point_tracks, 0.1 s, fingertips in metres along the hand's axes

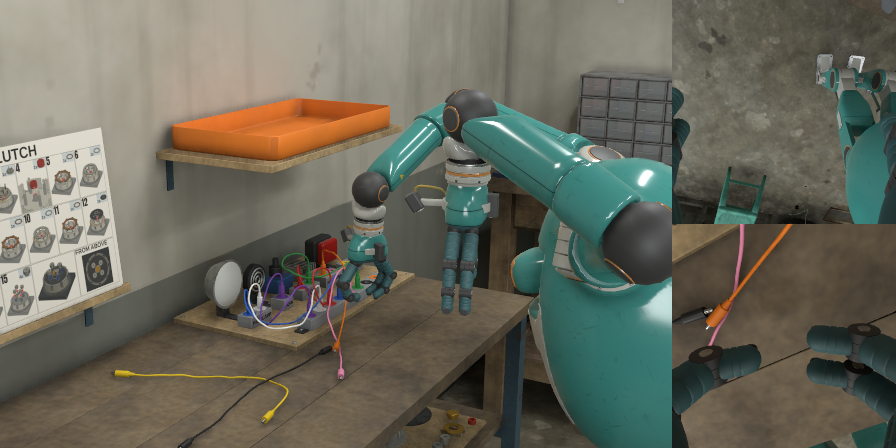R 58 153 1936, -4 94 34, 79 -18 58, 27, tips 0 -23 129, 12 21 130, -12 21 130. L 176 85 1311, 0 96 26, 26 -25 93, 126, tips 0 75 145, 12 -74 147, -12 -74 147. Base. Camera 752, 0 -96 -26
0: (366.5, 243.2, 1.896)
1: (354.6, 300.7, 1.923)
2: (372.4, 295.4, 1.950)
3 thumb: (0.000, -0.023, 0.129)
4 index: (0.012, 0.021, 0.130)
5 middle: (-0.012, 0.021, 0.130)
10: (466.0, 200.2, 1.279)
11: (469.7, 268.8, 1.379)
12: (455.1, 302.1, 1.243)
13 thumb: (0.000, 0.075, 0.145)
14 index: (0.012, -0.074, 0.147)
15 middle: (-0.012, -0.074, 0.147)
base: (0.000, 0.000, 0.000)

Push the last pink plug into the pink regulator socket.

0: (354.5, 252.4, 1.861)
1: (344.7, 312.0, 1.883)
2: (365.9, 308.3, 1.901)
3 thumb: (0.000, -0.023, 0.130)
4 index: (0.012, 0.022, 0.131)
10: (466.1, 200.1, 1.280)
11: (469.8, 268.6, 1.379)
12: (455.2, 302.0, 1.243)
